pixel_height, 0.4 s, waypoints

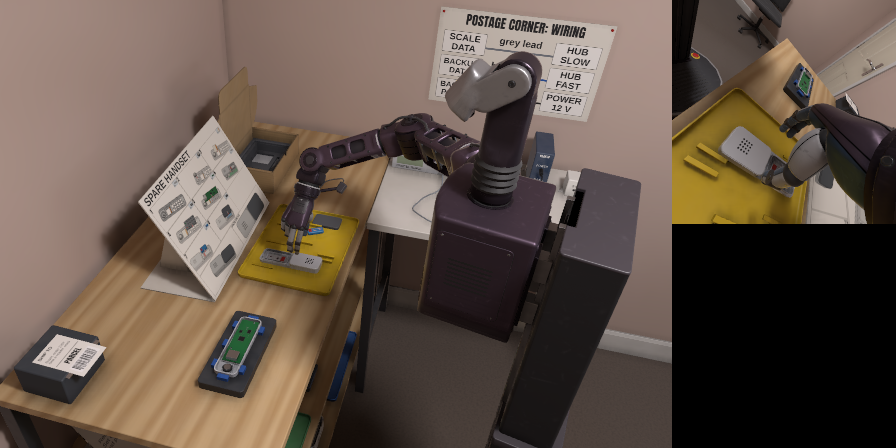R -58 923 1144, -8 100 6, -33 3 -94, 57, tips 12 4 104, 20 74 105, 5 74 105, -8 33 56, -18 33 50. Base. Camera 1003, 2 60 80, 100 -4 0

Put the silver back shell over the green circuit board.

R298259018493493490499t500500500i500500500m500500500r500500499l500500500 B500500500
